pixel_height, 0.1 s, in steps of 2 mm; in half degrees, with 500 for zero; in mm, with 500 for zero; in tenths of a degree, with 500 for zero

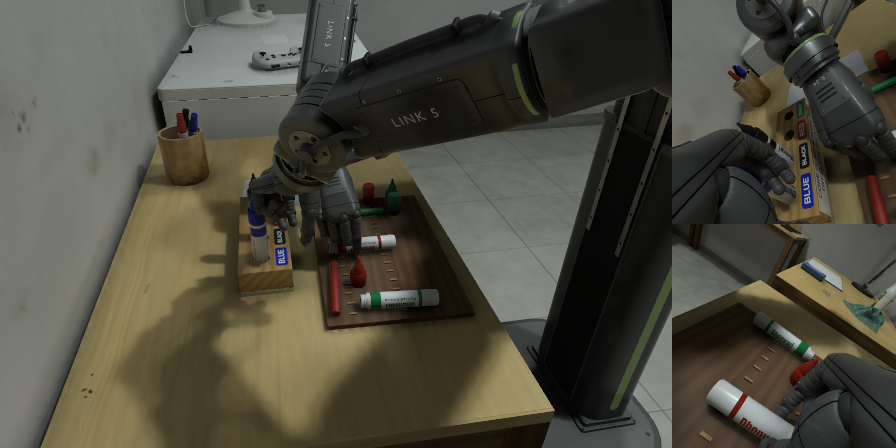R 21 419 604, 18 98 2, 12 0 -99, 8, tips 13 23 104, 14 51 105, 5 36 60, -8 34 53, -17 33 48. L -55 338 520, -1 100 2, 55 2 -84, 31, tips 13 -17 104, 20 -61 105, 5 -61 106, -8 -34 55, -18 -33 50. Base. Camera 1195, -1 54 84, 100 1 0

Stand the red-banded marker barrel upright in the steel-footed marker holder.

R352231397494498506492t501510498i501491497m500500498r500500498l501500499 L295228428500500500501t500500500i500499500m500500500r500500500l501500499 B500500500
